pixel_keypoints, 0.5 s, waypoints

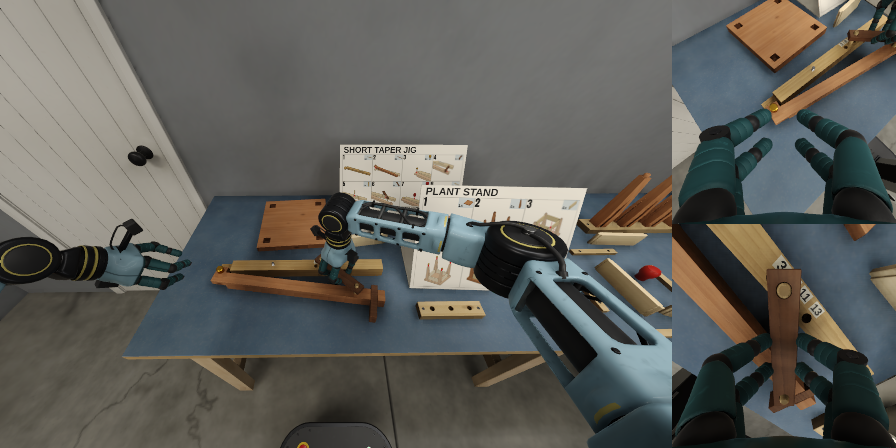R 7 133 637, 1 70 71, 66 -54 52, 22, tips 19 -19 130, 19 19 131, -19 19 131, -19 -19 131. L -368 94 529, 41 18 89, 77 46 -45, 25, tips 18 21 131, 19 -21 131, -19 -21 131, -19 21 131. Base. Head 0 45. Camera 616, 0 -70 -71

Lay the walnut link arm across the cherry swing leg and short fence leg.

R502536526499581530504571517t500515494i500474487m500474487r500526488 L274557500346568497335551503t500500500i500499500m500500500r500500500 B500500500 E499500
